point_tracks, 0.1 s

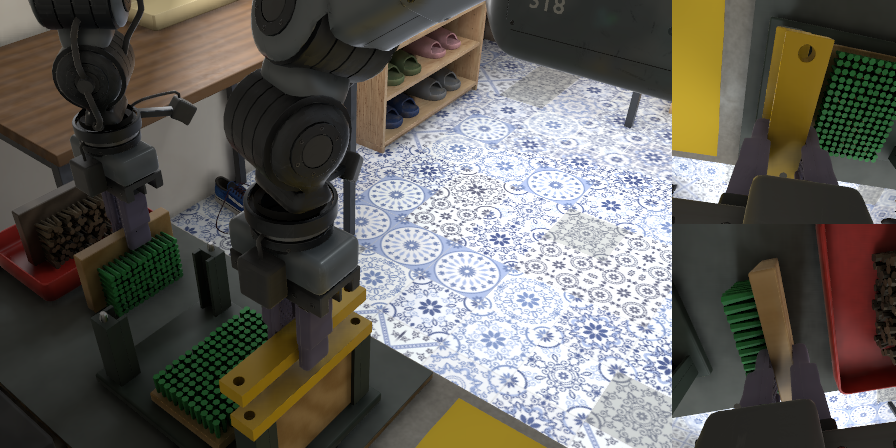R -241 9 840, 0 80 60, -76 -38 52, 15. L -33 101 614, 0 80 60, -78 -37 51, 25. Base. Camera 1488, -1 -80 -60
0: (111.0, 141.9, 0.769)
1: (139.8, 236.3, 0.831)
2: (121.6, 224.7, 0.850)
10: (291.5, 229.1, 0.542)
11: (277.9, 328.4, 0.625)
12: (316.9, 352.1, 0.602)
base: (0.000, 0.000, 0.000)

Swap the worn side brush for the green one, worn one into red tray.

0: (108.1, 130.9, 0.760)
1: (133.6, 224.7, 0.826)
2: (122.9, 218.0, 0.837)
10: (291.4, 228.9, 0.542)
11: (288.3, 334.6, 0.619)
12: (305.7, 345.2, 0.609)
